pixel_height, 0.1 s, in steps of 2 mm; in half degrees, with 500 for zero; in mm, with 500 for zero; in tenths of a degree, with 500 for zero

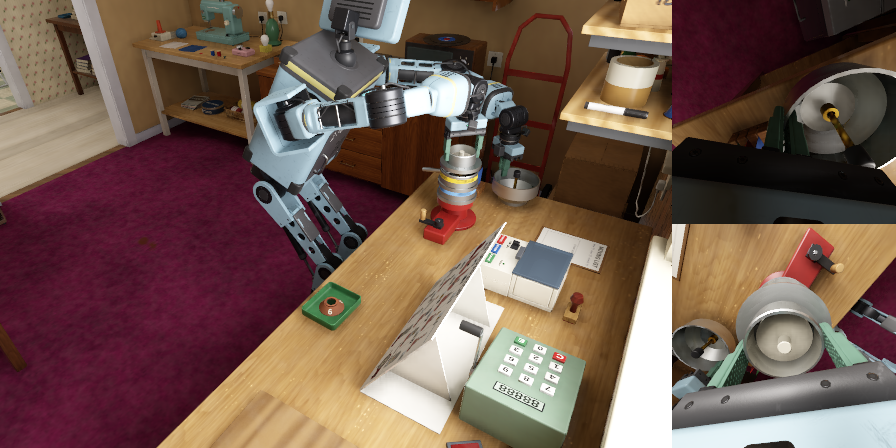R 365 690 1320, -1 100 0, -98 -1 -18, 87. L 570 856 1495, 0 100 0, 35 0 -94, 4. Base. Camera 1687, -2 58 81, 100 3 0

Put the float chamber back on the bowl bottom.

R460155495500500500485 L502171415500500500496 B500500500
